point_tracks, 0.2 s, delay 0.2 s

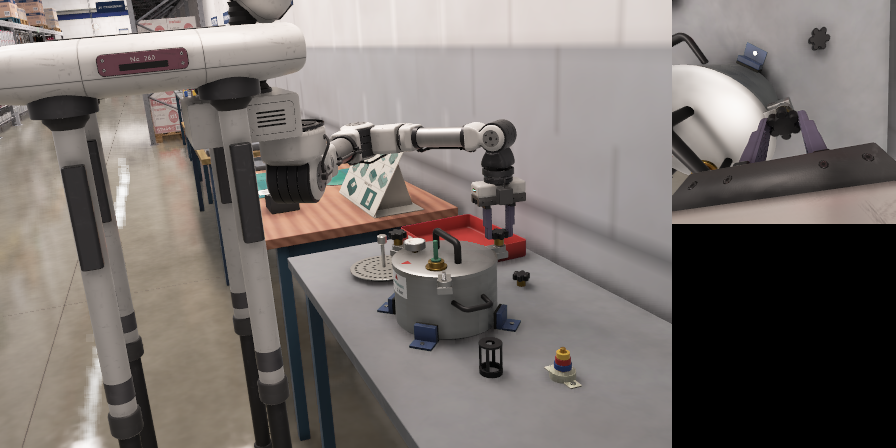R 374 19 1470, 8 95 29, 98 -13 13, 39. Base. Camera 660, -9 -95 -29
0: (497.2, 180.5, 1.436)
1: (485.6, 233.0, 1.466)
2: (510.0, 229.7, 1.474)
base: (0.000, 0.000, 0.000)

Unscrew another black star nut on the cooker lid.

0: (497.8, 180.6, 1.435)
1: (495.7, 234.7, 1.450)
2: (500.7, 228.1, 1.491)
